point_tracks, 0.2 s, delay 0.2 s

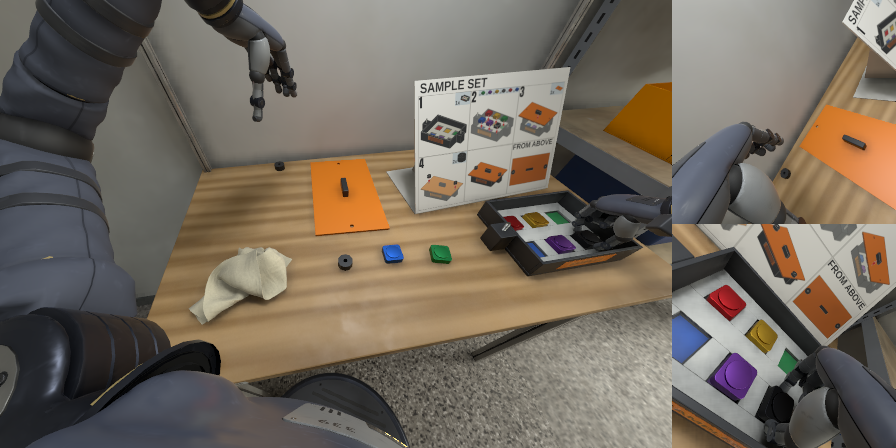R 565 26 501, 17 64 75, -18 -73 66, 23, tips 16 20 124, 15 70 125, 7 45 63, -10 43 56, -22 42 51. L -109 -222 404, 0 66 75, -34 70 -62, 96, tips 15 12 123, 21 -106 124, 4 -106 125, -13 -107 122, -28 -104 102. Base. Head 20 49. Camera 423, 0 -66 -75
0: (632.3, 195.4, 0.410)
1: (596.6, 242.0, 0.487)
2: (578.9, 227.4, 0.515)
3: (0.016, 0.020, 0.124)
4: (0.015, 0.070, 0.125)
5: (0.007, 0.045, 0.063)
6: (-0.010, 0.043, 0.056)
7: (-0.022, 0.042, 0.051)
10: (257.1, 8.1, 0.314)
11: (256.4, 112.8, 0.368)
12: (289.5, 89.2, 0.440)
13: (0.015, 0.012, 0.123)
14: (0.021, -0.106, 0.124)
15: (0.004, -0.106, 0.125)
16: (-0.013, -0.107, 0.122)
17: (-0.028, -0.104, 0.102)
base: (0.000, 0.000, 0.000)
head: (0.350, 0.848)

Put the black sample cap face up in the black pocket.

0: (636.2, 195.2, 0.407)
1: (598.0, 242.5, 0.484)
2: (578.3, 225.6, 0.515)
3: (0.015, 0.016, 0.124)
4: (0.015, 0.075, 0.125)
7: (-0.021, 0.041, 0.052)
10: (257.0, 8.5, 0.315)
11: (256.4, 112.9, 0.369)
12: (289.4, 89.4, 0.441)
